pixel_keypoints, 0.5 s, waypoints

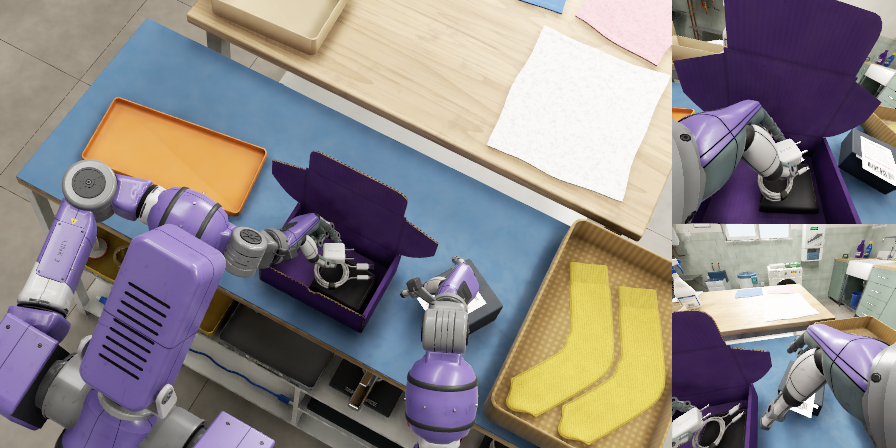R 174 94 1716, -40 -5 92, 80 -50 32, 72, tips 15 -12 123, 15 105 124, 6 43 74, -10 41 66. L -4 53 1836, 64 49 60, -23 86 -46, 20, tips 15 -22 124, 15 -69 125, 6 -45 63, -10 -42 57. Base. Camera 2560, 7 -45 -89

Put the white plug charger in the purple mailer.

R629587500576595501613558500t500500500i500500501m500500500r500499501 L455519534494570534496553530t502477494i504523493m500500500r500500500 B500500500
